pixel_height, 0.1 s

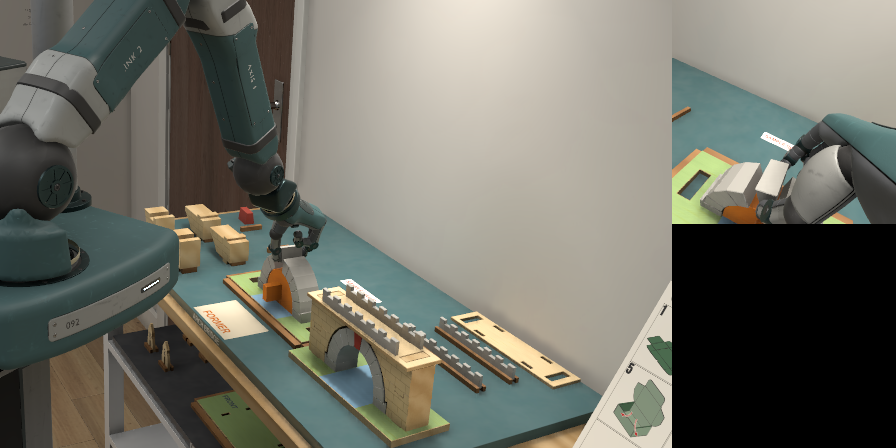R -32 609 1496, -18 92 33, 87 0 49, 22, tips 15 20 124, 15 71 126, 7 43 69. Base. Camera 732, 2 35 94, 100 -7 0

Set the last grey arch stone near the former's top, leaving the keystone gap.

R290253119500500500485t500506499i501494499m500500501
